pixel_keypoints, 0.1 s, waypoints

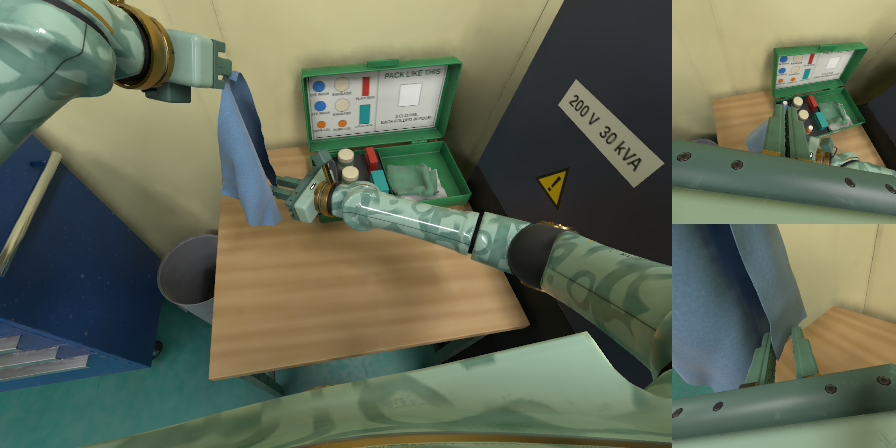R -132 -82 652, -87 -24 43, 45 -73 51, 19. L -157 -213 412, 25 -35 90, 95 25 -16, 2. Base. Head -11 56. Camera 687, 0 -56 -83

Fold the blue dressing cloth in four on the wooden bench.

R485458501434449503442434498 L313242498392266498374261500 B500500501 E505499
